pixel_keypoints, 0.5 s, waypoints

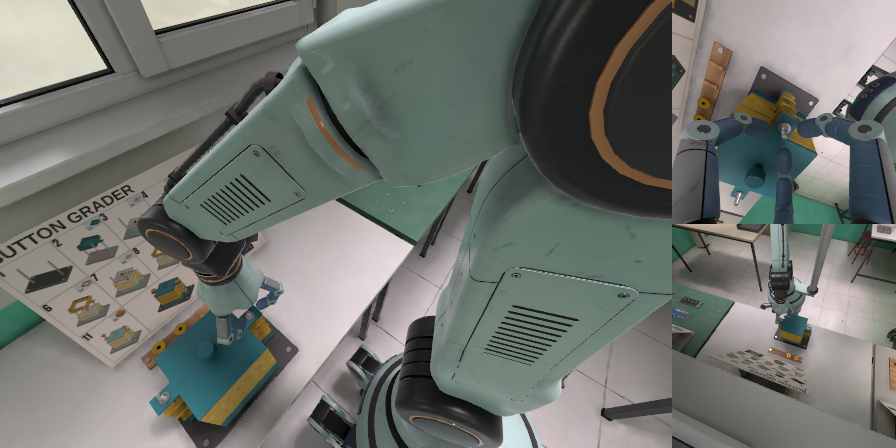R -158 156 489, -1 64 77, 77 49 -41, 33, tips 0 -25 133, 21 12 133, -21 12 133. Base. Camera 631, 0 -64 -77

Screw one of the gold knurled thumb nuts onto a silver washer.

R363517597382557587391590571t500499500i502501500m497502499 B500500500
